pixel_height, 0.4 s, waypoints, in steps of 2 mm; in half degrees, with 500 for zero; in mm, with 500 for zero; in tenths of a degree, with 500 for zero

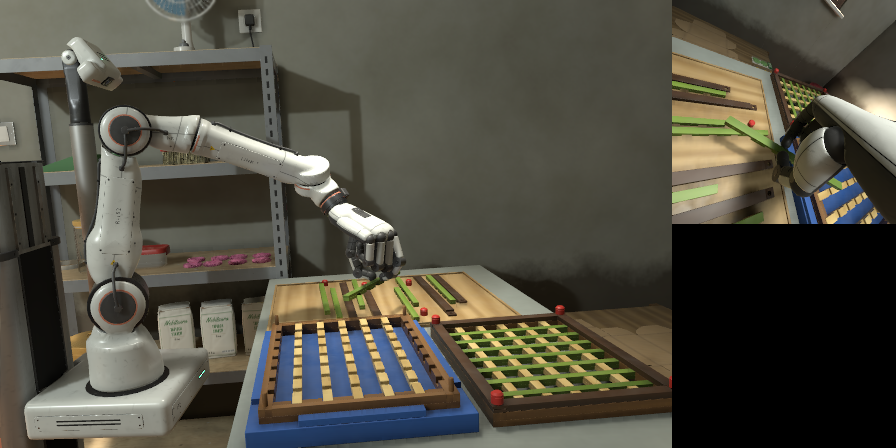R 79 310 1197, 5 100 -2, 86 -6 -51, 0, tips 24 51 155, 26 81 157, 10 64 89, -15 61 80, -31 59 72. Base. Camera 1171, -1 14 99, 100 6 0

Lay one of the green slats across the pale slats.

R374299430497537497500t501508496i501492496m500500501r500500500l501500500 B500500500
